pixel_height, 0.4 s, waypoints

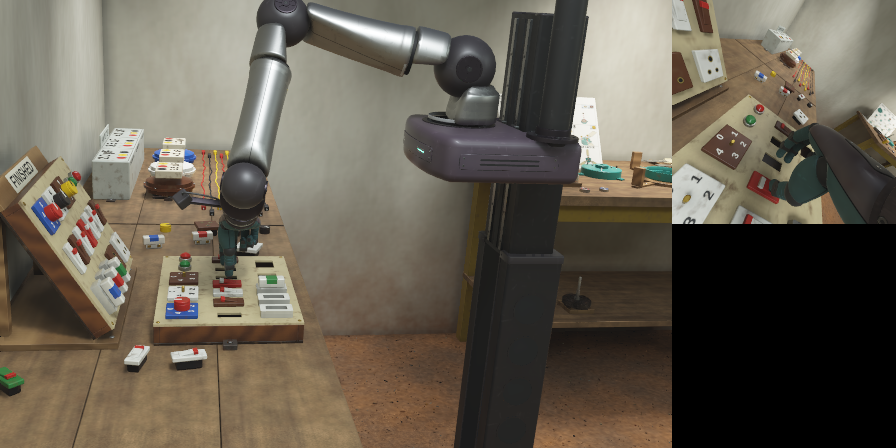R -174 485 1326, -3 99 13, -17 -14 98, 31, tips 15 23 125, 24 69 125, 7 69 125, -10 40 66, -22 39 59. Base. Camera 559, 2 28 96, 100 -6 0

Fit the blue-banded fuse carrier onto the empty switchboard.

R220252088499498499508t500497499i500505500m500505500r500500501l500500500 B500500500
